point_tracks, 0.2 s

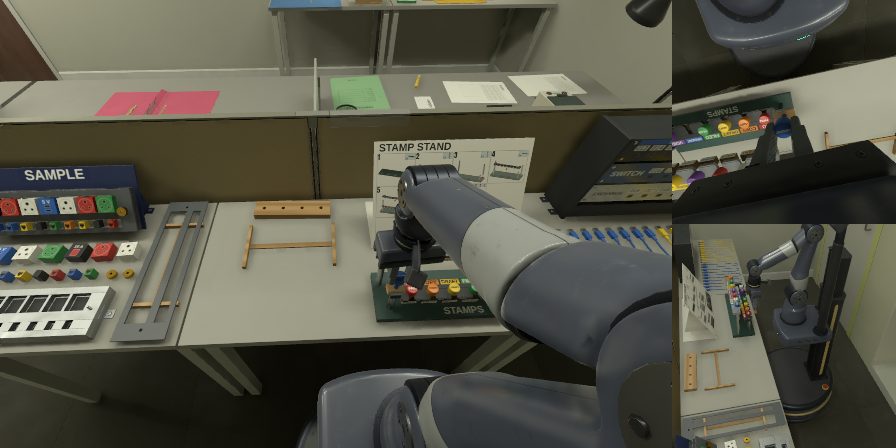R 122 100 572, -1 64 77, -99 9 -9, 22. Head -3 50. Camera 717, 0 -64 -77
0: (412.0, 237.3, 0.480)
1: (409.6, 274.3, 0.574)
2: (388.1, 276.7, 0.570)
head: (-0.051, 0.871)

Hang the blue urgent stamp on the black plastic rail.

0: (450.6, 234.7, 0.473)
1: (437.4, 273.1, 0.566)
2: (427.0, 274.3, 0.564)
head: (-0.054, 0.872)
